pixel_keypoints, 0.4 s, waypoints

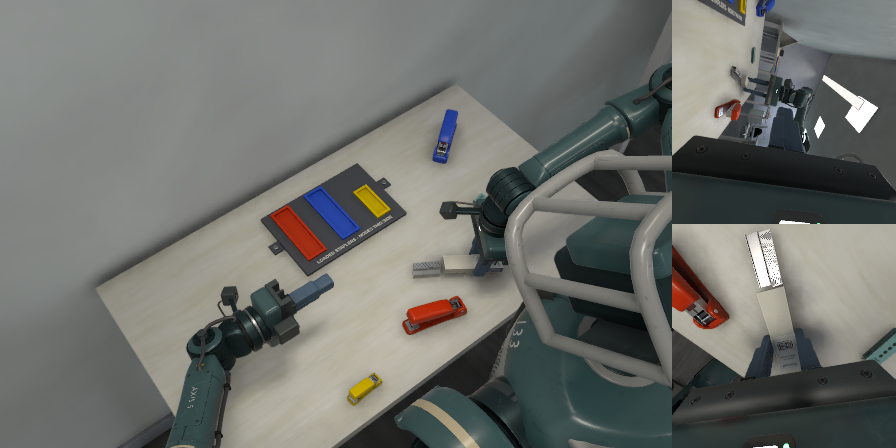R 261 69 1298, -9 58 81, -7 -81 58, 31. L -18 96 1135, 82 -48 33, -2 -59 -81, 0. Base. Camera 1124, -1 -58 -81

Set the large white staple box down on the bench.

R642458490626550470625526476 L425645500487572486489601514 B500500500
